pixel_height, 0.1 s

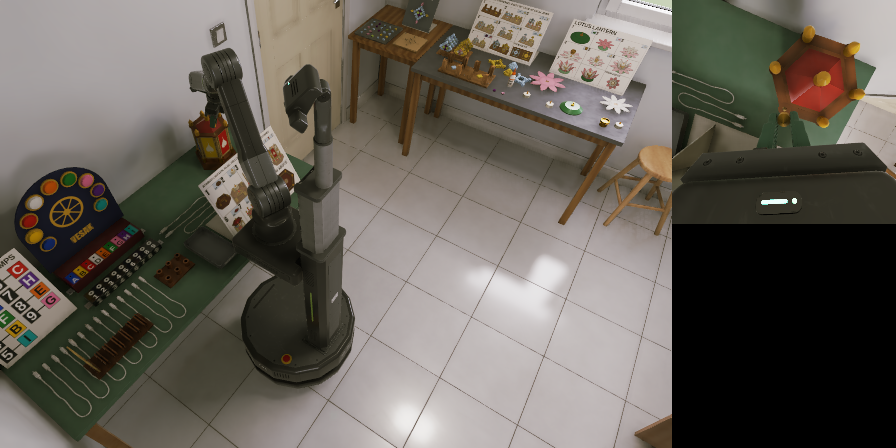R -505 1208 1505, -25 97 3, 12 0 99, 17. Base. Camera 1469, 1 78 62, 100 -1 0

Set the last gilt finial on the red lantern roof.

R212126238500502501483 B500500500
